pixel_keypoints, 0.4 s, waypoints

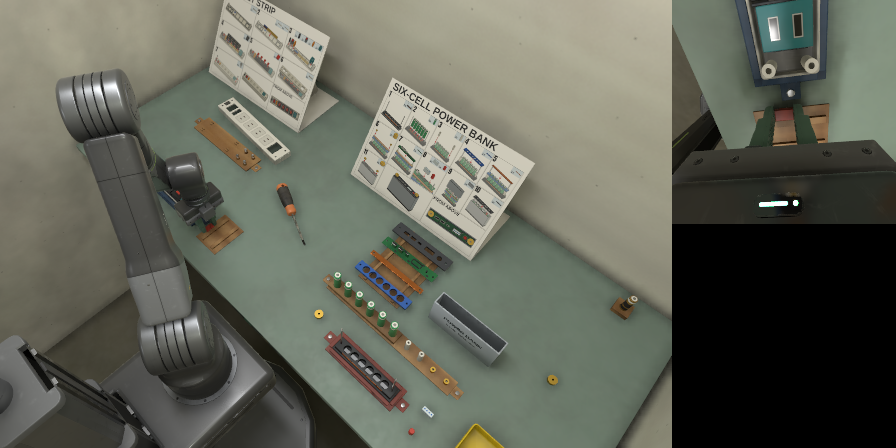R -344 1 1315, -1 55 84, 72 -58 38, 23. Base. Camera 1944, 1 -54 -84

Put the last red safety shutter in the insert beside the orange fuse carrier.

R357449485363495488373484485 B500500500
